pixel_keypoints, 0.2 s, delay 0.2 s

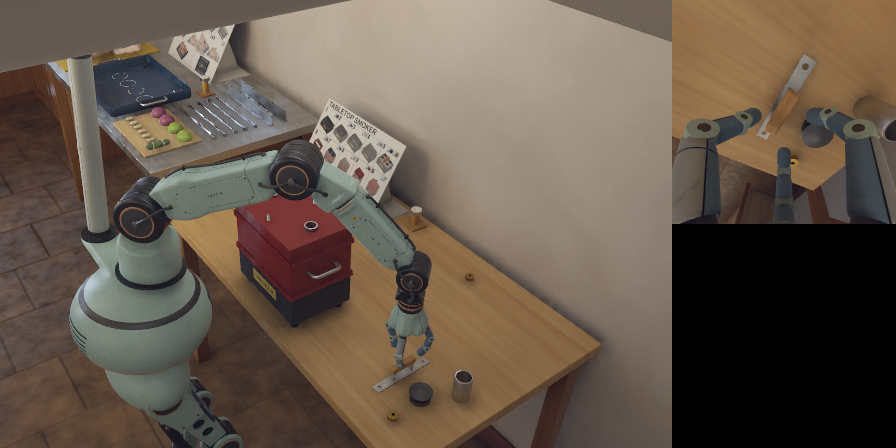R 169 312 1666, -2 82 58, 61 47 -64, 58, tips 0 -37 146, 32 18 147, -32 19 147. Base. Camera 1301, 2 -82 -58

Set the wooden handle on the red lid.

R571652513555690514579720512t500500500i500500500m500500500
